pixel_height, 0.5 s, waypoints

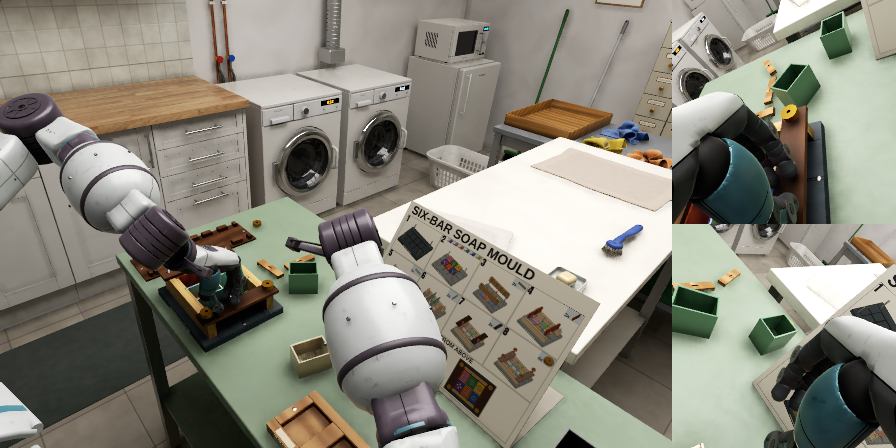R 62 595 690, 0 100 0, 38 0 93, 31, tips 21 32 153, 33 83 155, 9 84 154. L -211 635 716, 0 100 0, -44 0 -90, 16, tips 22 -46 150, 34 -82 154, 9 -82 154. Base. Camera 728, 2 52 86, 100 -4 0

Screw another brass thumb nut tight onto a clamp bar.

R352300133500500500501t500500500i500500500m500500500 L207307092500500500519t500519504i500499500m500500500 B500500500
